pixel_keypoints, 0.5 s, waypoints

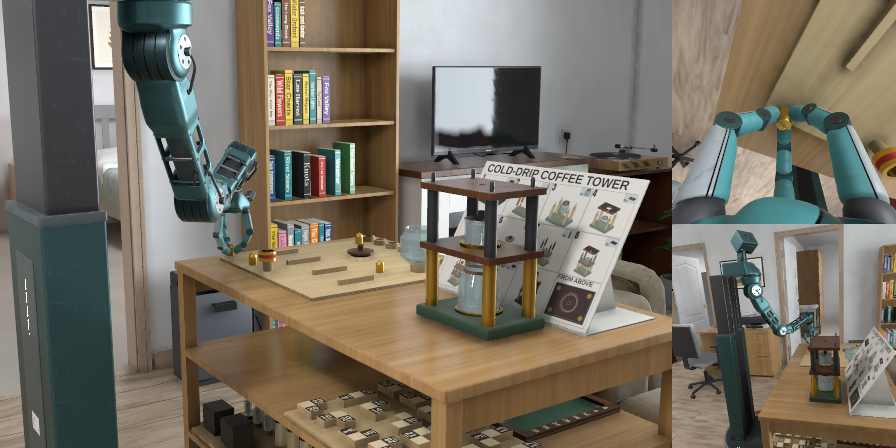R -261 59 2049, 0 98 18, 51 15 -85, 14, tips 0 -15 151, 13 8 151, -13 8 151. Base. Camera 1273, -1 -98 -18

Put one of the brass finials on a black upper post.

R403415493403486490405488496t500514493i481489488m519490488
